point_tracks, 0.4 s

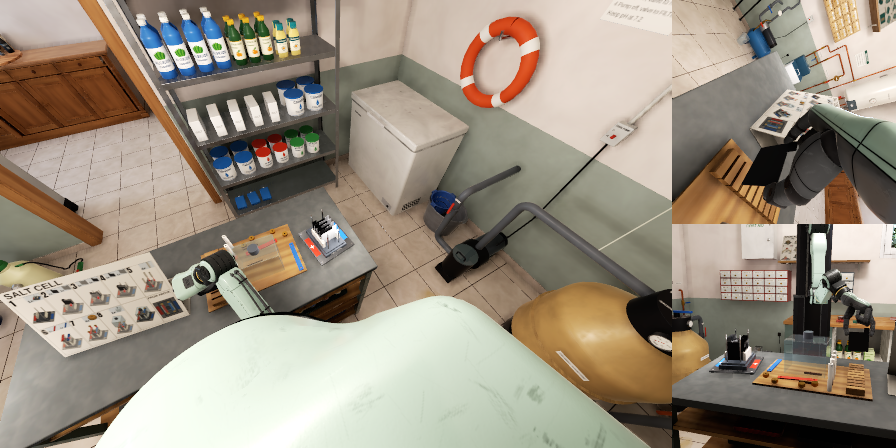R -470 217 787, -22 19 96, -90 35 -28, 50, tips 19 9 149, 20 103 150, 8 54 77, -14 51 68. Base. Camera 940, 0 -58 -82
0: (187.0, 287.7, 0.672)
1: (211.6, 280.6, 0.796)
2: (190.2, 289.1, 0.777)
3: (0.019, 0.009, 0.149)
4: (0.020, 0.103, 0.150)
5: (0.008, 0.054, 0.077)
6: (-0.014, 0.051, 0.068)
base: (0.000, 0.000, 0.000)

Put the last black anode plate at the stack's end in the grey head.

0: (187.7, 273.8, 0.617)
1: (209.7, 267.8, 0.740)
2: (191.7, 275.0, 0.723)
3: (0.020, 0.020, 0.149)
4: (0.020, 0.092, 0.150)
5: (0.008, 0.055, 0.076)
